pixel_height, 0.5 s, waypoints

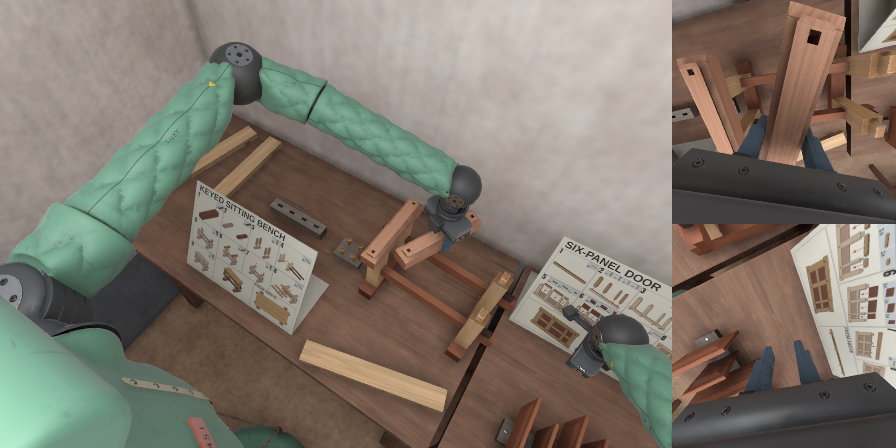R 551 991 281, 10 99 10, 70 -14 70, 29. L 250 896 547, -1 100 0, 50 1 -87, 44. Base. Camera 1193, -1 83 55, 100 1 0

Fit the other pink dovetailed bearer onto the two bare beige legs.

R575357201 L485277268500467500490 B500500500
